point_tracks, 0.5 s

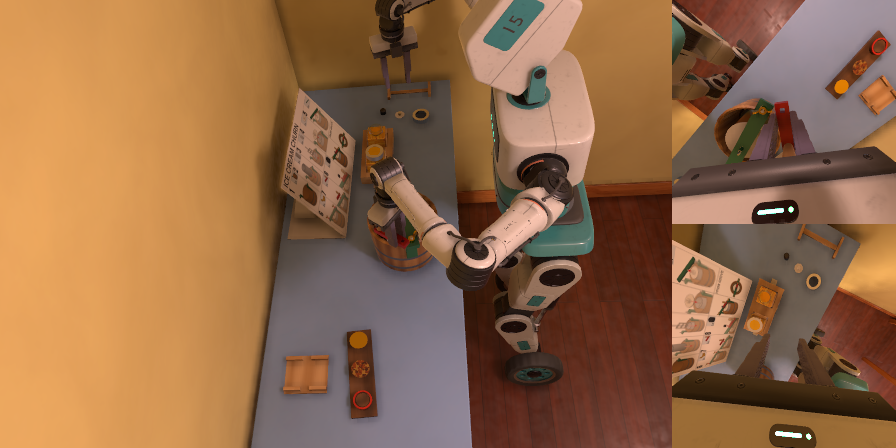R 185 -431 1854, 16 58 80, 97 -25 -2, 52. L 159 36 1604, 17 58 79, -64 68 -36, 23. Base. Camera 1590, -16 -58 -79
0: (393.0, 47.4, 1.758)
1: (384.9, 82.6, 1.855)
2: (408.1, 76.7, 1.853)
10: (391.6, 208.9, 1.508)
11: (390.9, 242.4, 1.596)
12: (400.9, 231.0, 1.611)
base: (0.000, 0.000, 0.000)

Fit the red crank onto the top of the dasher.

0: (393.0, 47.4, 1.759)
1: (384.9, 82.6, 1.855)
2: (408.1, 76.7, 1.854)
10: (391.5, 163.4, 1.579)
11: (390.8, 194.1, 1.674)
12: (400.2, 191.1, 1.675)
